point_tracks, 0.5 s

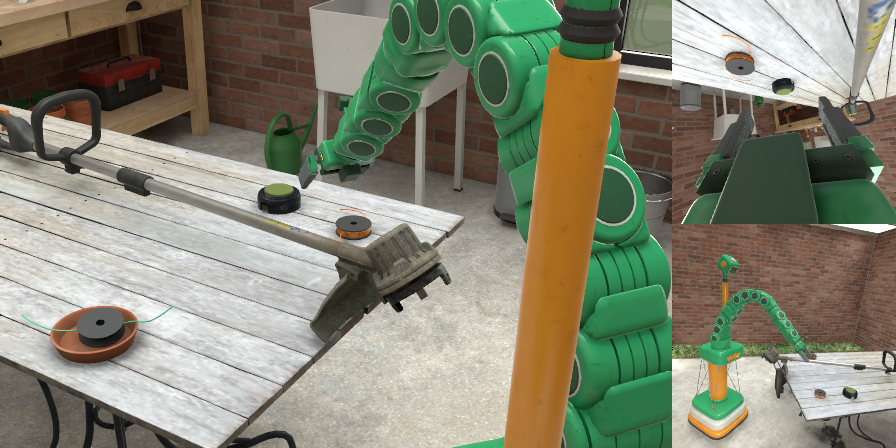R -13 -92 1598, -30 34 89, -91 17 -37, 94. Camera 1574, 0 -90 -44
0: (347.7, 148.6, 1.492)
1: (354.8, 170.8, 1.619)
2: (300.7, 179.4, 1.577)

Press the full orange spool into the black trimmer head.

0: (382.7, 167.2, 1.595)
1: (385.3, 179.1, 1.726)
2: (335.4, 188.4, 1.684)
